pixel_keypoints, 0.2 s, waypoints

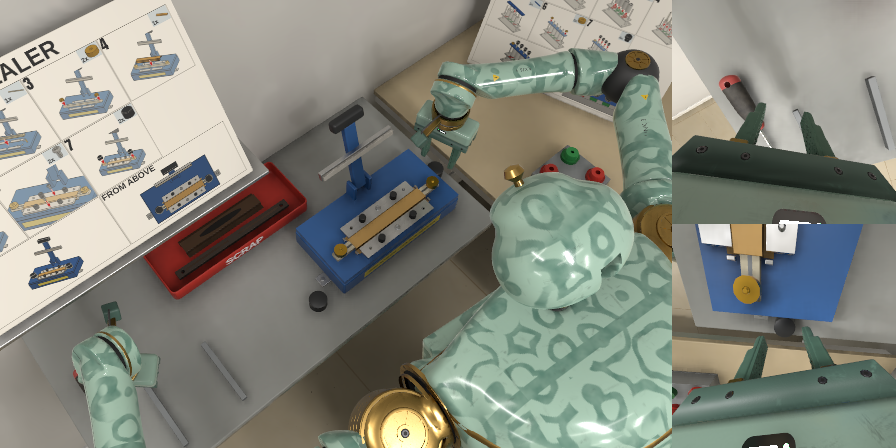R 209 -139 1260, -1 49 87, -85 -46 25, 50. L -347 257 1043, -16 34 93, 99 7 14, 50. Base. Camera 1096, 1 -49 -87

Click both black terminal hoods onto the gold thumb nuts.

R611340501616408500586386500 L316690511345720504307696515 B500500500
